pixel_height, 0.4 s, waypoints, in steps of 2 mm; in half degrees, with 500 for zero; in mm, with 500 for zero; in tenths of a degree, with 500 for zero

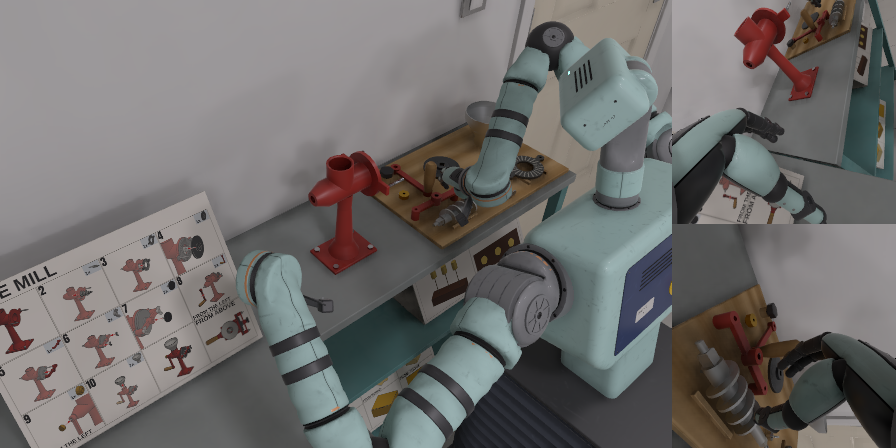R 272 868 1078, 27 86 43, -61 -19 77, 48, tips 13 9 104, 18 69 105, 3 70 105. L -73 796 678, 0 100 0, -1 0 -100, 81, tips 13 10 103, 18 -89 104, 3 -89 105. Base. Camera 1779, 0 67 75, 100 0 0

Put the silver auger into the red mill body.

R452212426500500500501t500500500m500500500 L289309492 B500500500
